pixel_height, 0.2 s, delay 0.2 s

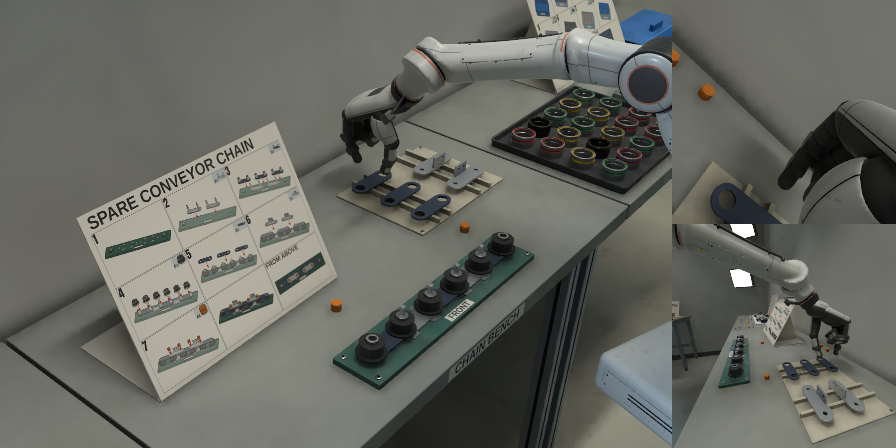R 100 899 1653, 10 98 14, -78 -1 63, 30, tips 22 31 176, 22 103 178, 9 62 105, -14 57 94, -30 55 84. Base. Camera 968, 2 54 84, 100 -3 0

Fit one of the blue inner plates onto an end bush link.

R371163062500501500501t500500500i499500500m500500500r500500499l500500500 B500500500
